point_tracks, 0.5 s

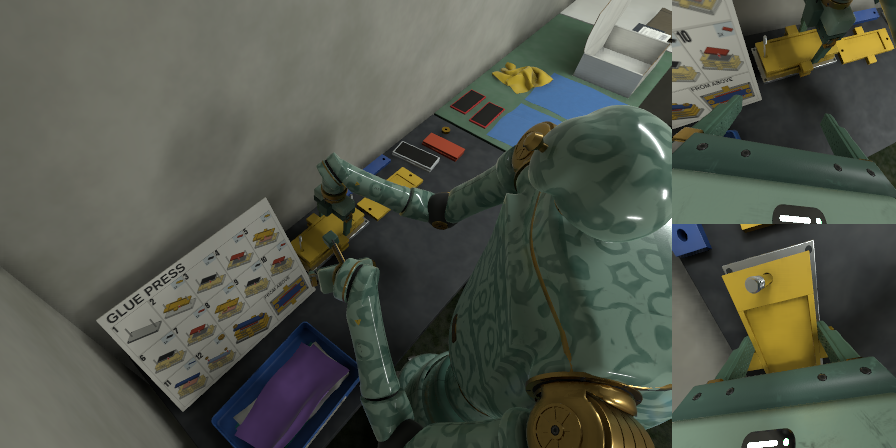R -5 -5 1184, 0 60 80, 73 55 -41, 85. L 5 104 936, -15 -1 99, 97 -22 15, 110. Base. Camera 992, 0 -60 -80
0: (333.2, 193.8, 1.088)
1: (320.2, 211.4, 1.205)
2: (346.8, 231.4, 1.162)
10: (346.9, 275.7, 0.818)
11: (364.6, 261.9, 0.946)
12: (309.5, 275.3, 0.927)
base: (0.000, 0.000, 0.000)

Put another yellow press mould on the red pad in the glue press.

0: (333.1, 194.1, 1.089)
1: (318.1, 210.3, 1.210)
2: (348.8, 233.2, 1.160)
10: (346.9, 275.6, 0.818)
11: (364.6, 261.9, 0.946)
12: (309.6, 275.2, 0.927)
